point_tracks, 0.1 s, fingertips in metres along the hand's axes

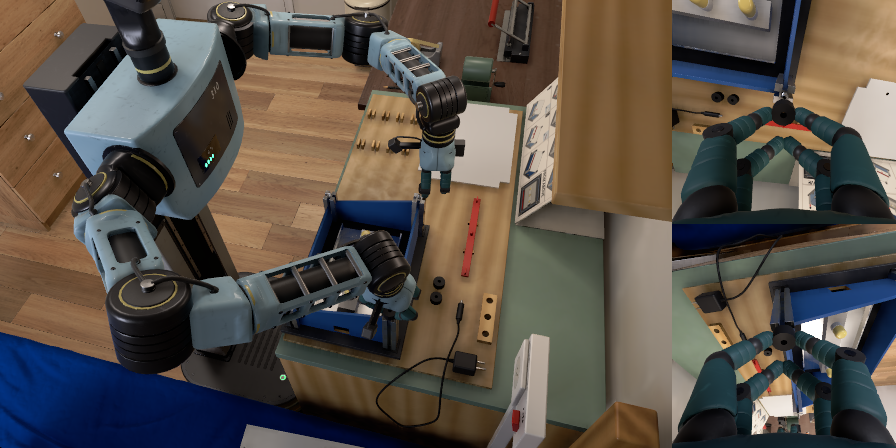R 101 139 925, 18 39 90, -91 -27 30, 17, tips 19 -17 130, 19 17 130, -19 4 130, -19 -7 130. L 200 -77 1056, 10 61 79, 12 -79 59, 18, tips 18 17 131, 19 -18 131, -19 -6 130, -19 6 130. Base. Camera 1793, -9 -60 -79
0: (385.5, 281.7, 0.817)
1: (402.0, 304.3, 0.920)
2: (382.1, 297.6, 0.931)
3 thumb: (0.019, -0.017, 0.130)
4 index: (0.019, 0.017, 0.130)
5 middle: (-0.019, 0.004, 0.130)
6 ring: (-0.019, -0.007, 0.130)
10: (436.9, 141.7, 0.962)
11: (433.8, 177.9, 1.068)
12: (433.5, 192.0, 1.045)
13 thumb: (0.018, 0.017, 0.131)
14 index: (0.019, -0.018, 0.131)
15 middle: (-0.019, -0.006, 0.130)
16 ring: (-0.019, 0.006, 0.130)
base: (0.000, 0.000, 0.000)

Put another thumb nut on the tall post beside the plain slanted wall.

0: (385.5, 282.3, 0.818)
1: (398.0, 303.6, 0.923)
2: (385.9, 299.5, 0.929)
3 thumb: (0.019, -0.004, 0.125)
4 index: (0.018, -0.005, 0.120)
5 middle: (-0.019, -0.018, 0.117)
6 ring: (-0.019, 0.015, 0.117)
10: (431.3, 144.3, 0.970)
11: (428.7, 182.7, 1.071)
12: (428.5, 191.2, 1.057)
13 thumb: (0.018, 0.010, 0.128)
14 index: (0.019, -0.006, 0.127)
15 middle: (-0.019, 0.004, 0.125)
16 ring: (-0.019, -0.003, 0.126)
